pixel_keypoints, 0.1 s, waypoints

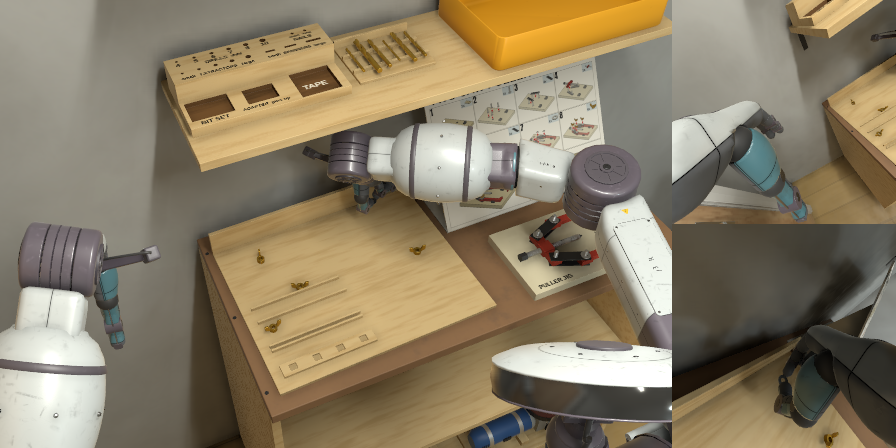R 83 -46 1631, 2 70 72, 59 -59 55, 3, tips 24 40 133, 27 73 135, 9 54 85. L -340 114 1120, 2 70 72, 40 65 -64, 119, tips 22 14 152, 30 -130 154, 6 -130 154. Base. Camera 1195, -2 -69 -72

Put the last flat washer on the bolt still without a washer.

R540399490537467491542460489t500501500i500499500m500500500 L250531500 B500500500
